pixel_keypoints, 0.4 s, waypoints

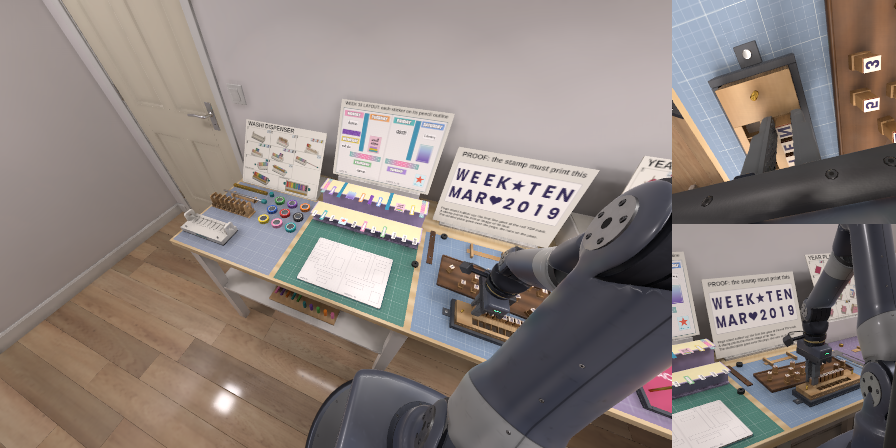R 410 246 654, 0 69 73, 37 -68 64, 17. Base. Camera 686, 0 -69 -72

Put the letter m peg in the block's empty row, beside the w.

R661595496640636491638612502 B500500500
